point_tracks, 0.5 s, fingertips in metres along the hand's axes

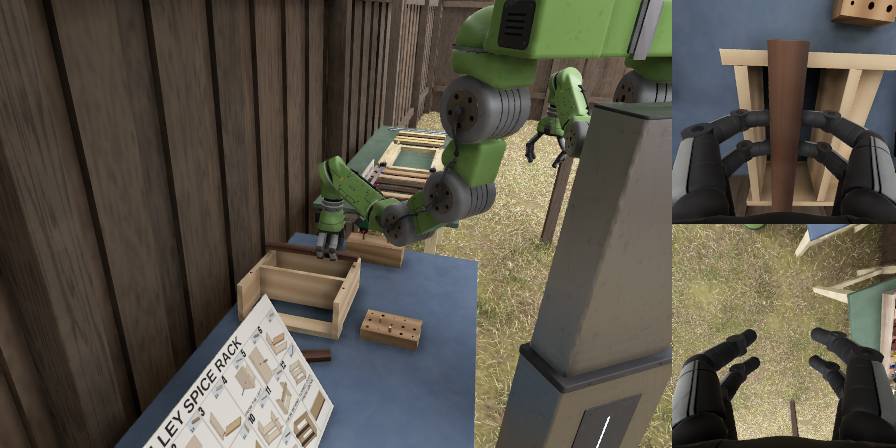R 698 -215 1518, -3 87 49, -82 -30 49, 60, tips 19 -38 146, 18 38 147, -18 38 146, -18 -38 147. L -17 96 1326, -5 93 36, -25 34 -91, 25, tips 19 21 129, 18 -19 129, -18 -19 130, -18 21 130. Base. Camera 790, 3 -90 -43
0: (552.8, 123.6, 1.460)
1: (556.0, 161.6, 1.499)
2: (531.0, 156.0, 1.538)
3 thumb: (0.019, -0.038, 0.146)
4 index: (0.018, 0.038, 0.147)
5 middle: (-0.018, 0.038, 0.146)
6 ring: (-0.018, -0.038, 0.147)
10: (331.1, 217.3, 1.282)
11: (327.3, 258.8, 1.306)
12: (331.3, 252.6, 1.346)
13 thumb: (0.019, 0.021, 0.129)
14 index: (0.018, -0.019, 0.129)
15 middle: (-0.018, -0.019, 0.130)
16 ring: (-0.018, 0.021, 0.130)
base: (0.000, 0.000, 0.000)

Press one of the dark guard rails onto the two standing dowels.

0: (553.1, 123.6, 1.459)
1: (556.2, 161.5, 1.498)
2: (531.2, 156.0, 1.537)
6 ring: (-0.018, -0.039, 0.147)
10: (330.0, 223.2, 1.291)
11: (326.7, 263.1, 1.322)
12: (329.3, 258.9, 1.349)
13 thumb: (0.019, 0.009, 0.123)
14 index: (0.018, 0.001, 0.118)
15 middle: (-0.017, 0.003, 0.118)
16 ring: (-0.017, -0.003, 0.115)
